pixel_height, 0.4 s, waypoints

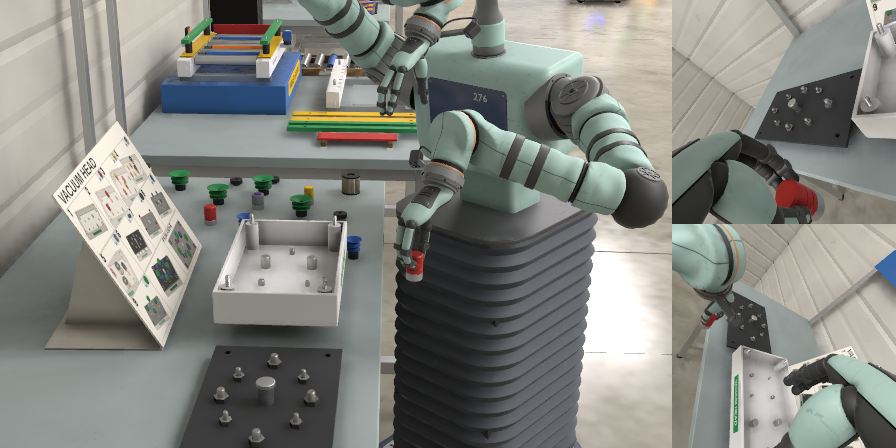R 122 413 1610, 0 100 0, -70 0 -72, 81, tips 13 -10 103, 18 89 104, 3 90 105. L 121 587 1343, 0 100 0, 60 0 80, 19, tips 13 -23 104, 20 -54 105, 5 -55 105. Base. Camera 750, 0 37 93, 100 0 0

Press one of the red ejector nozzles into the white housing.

R405103338500500500500 L413256163500500500485t501488497i499506498m500506498 B503499513
